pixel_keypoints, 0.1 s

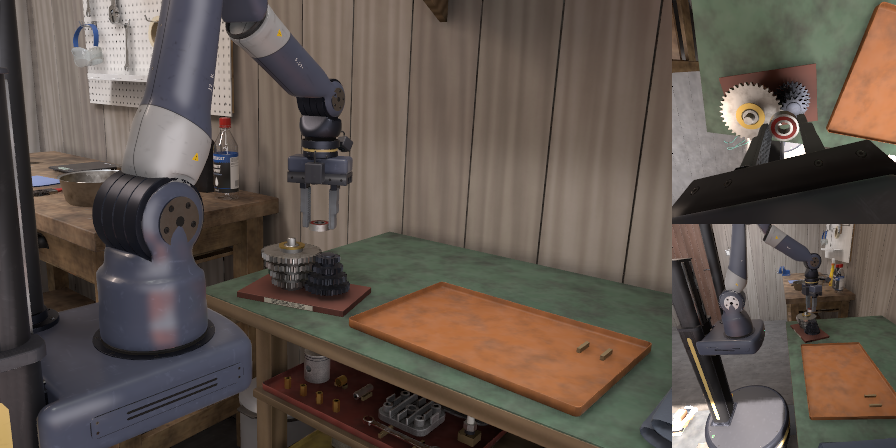R -31 -5 1147, -2 97 23, 97 8 -25, 39. Base. Camera 422, 2 -97 -24

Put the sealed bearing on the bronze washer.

R463396515451490513476493516 B500500500
